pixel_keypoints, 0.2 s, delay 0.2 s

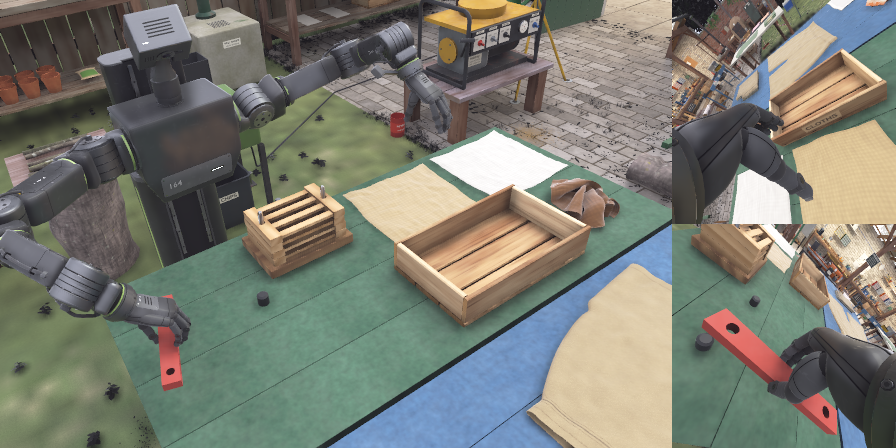R -310 205 1004, 6 80 60, 93 -26 25, 26, tips 13 20 104, 17 59 106, 4 58 106, -10 58 102, -23 53 92. L 211 -240 1303, 6 80 60, -75 -36 56, 81, tips 13 10 103, 18 -89 104, 3 -90 105, -11 -90 102, -24 -88 86. Base. Camera 858, -6 -80 -60

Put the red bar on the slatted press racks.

R336537518343612521359608512t502535484i500478492m500487496r500496499 L588277500569341500604357500 B500500500
